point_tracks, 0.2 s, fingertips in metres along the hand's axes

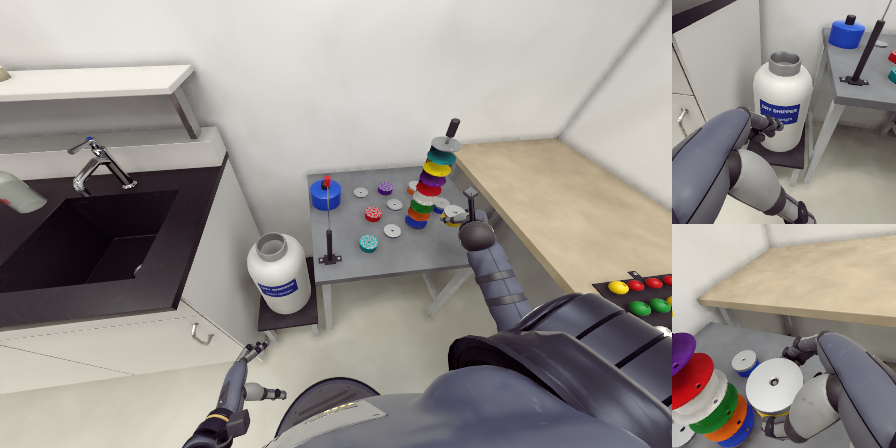R 383 -23 722, -20 -9 98, 96 -20 18, 60, tips 14 9 124, 24 84 125, 6 84 125, -10 42 57, -22 42 51. L -151 343 530, 55 25 80, 52 64 -56, 96, tips 15 12 123, 21 -106 124, 4 -106 125, -13 -107 122, -28 -104 102. Base. Head -21 49. Camera 1134, 0 -66 -75
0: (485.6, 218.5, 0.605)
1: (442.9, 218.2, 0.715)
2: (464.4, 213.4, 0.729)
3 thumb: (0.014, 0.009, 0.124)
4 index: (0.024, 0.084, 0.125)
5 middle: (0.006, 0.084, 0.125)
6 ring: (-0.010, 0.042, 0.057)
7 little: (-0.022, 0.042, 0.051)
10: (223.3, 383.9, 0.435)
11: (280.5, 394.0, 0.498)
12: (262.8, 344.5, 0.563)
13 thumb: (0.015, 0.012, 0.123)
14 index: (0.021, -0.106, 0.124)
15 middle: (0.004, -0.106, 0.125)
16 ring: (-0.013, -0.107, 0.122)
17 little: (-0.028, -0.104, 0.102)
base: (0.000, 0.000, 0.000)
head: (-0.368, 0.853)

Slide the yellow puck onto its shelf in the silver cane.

0: (487.7, 203.8, 0.564)
1: (445.5, 204.7, 0.677)
2: (464.7, 201.7, 0.686)
3 thumb: (0.018, 0.034, 0.121)
4 index: (0.023, 0.071, 0.124)
5 middle: (0.006, 0.072, 0.123)
6 ring: (-0.011, 0.042, 0.056)
7 little: (-0.021, 0.042, 0.051)
10: (223.1, 384.0, 0.435)
11: (280.5, 394.1, 0.498)
12: (262.7, 344.6, 0.563)
